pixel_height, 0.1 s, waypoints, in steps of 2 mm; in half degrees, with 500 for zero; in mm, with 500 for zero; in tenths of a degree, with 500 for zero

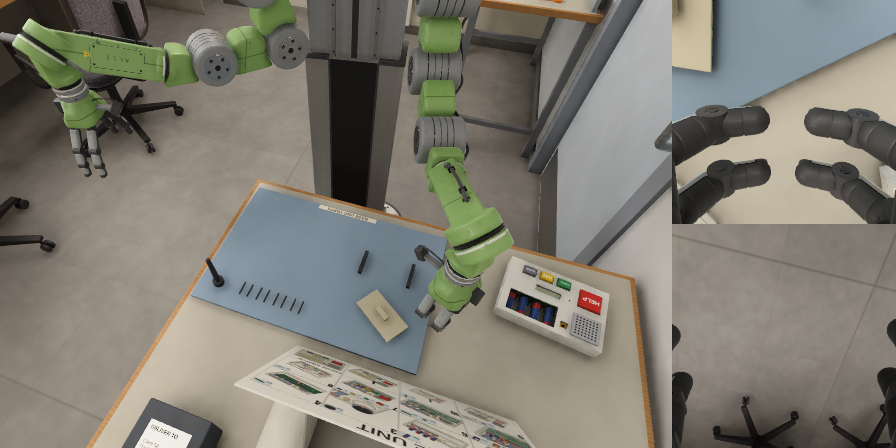R -541 633 700, 0 100 0, -8 0 -100, 126, tips 18 -74 147, 18 74 147, -18 74 147, -18 -74 147. L 207 721 329, 1 100 0, 74 0 68, 19, tips 18 19 130, 18 -16 130, -18 -16 130, -18 15 130. Base. Camera 1579, 0 80 60, 100 0 0

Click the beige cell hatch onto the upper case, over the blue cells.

R108148473500500500500m500500500 L423309427501505501492t500496498i500508496m500508496r500492496 B500501500
